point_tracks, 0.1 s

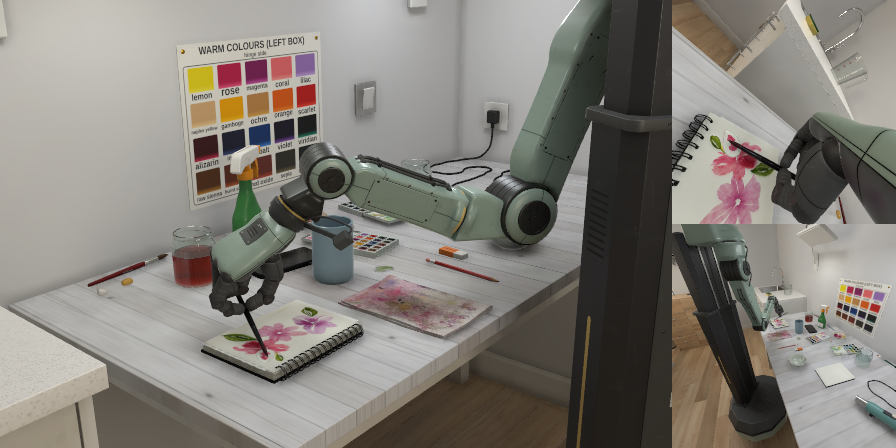R -148 136 1199, -14 80 58, -88 16 -45, 0, tips 22 43 128, 25 64 131, 8 53 82, -14 49 73. Base. Camera 557, -2 -95 -31
0: (247.1, 249.9, 1.130)
1: (247.0, 308.3, 1.203)
2: (235.1, 311.0, 1.194)
3: (0.022, 0.043, 0.128)
4: (0.025, 0.064, 0.131)
5: (0.008, 0.053, 0.082)
6: (-0.014, 0.049, 0.073)
base: (0.000, 0.000, 0.000)

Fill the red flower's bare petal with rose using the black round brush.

0: (249.6, 247.4, 1.140)
1: (249.5, 305.5, 1.214)
2: (237.7, 308.2, 1.205)
3: (0.022, 0.045, 0.128)
4: (0.025, 0.062, 0.130)
